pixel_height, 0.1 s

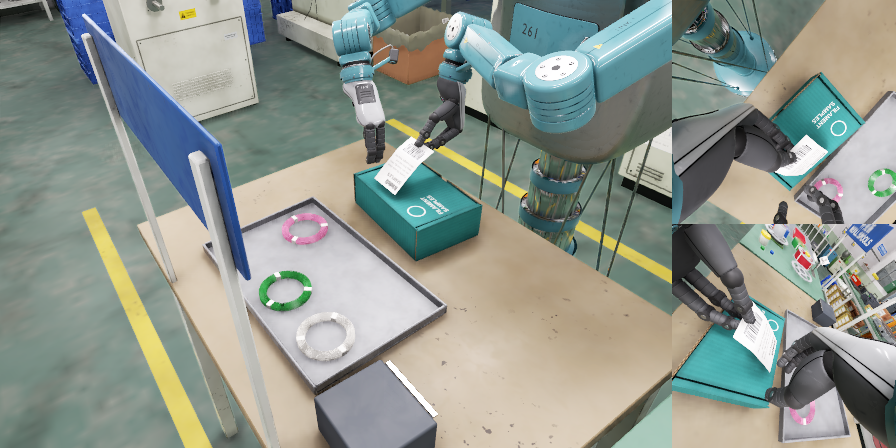R 40 516 913, -1 100 9, 16 9 -98, 36, tips 15 21 125, 21 72 125, 4 72 125. L 141 503 902, -75 49 -44, -47 -87 -15, 0, tips 15 -40 124, 20 -51 125, 4 -51 125. Base. Camera 657, -4 61 79, 100 6 0

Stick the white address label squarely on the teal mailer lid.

R375154137499499500500t500501500i500500500m500500500 L423153129504501492500t500488496i500508496m501505497 B500500500
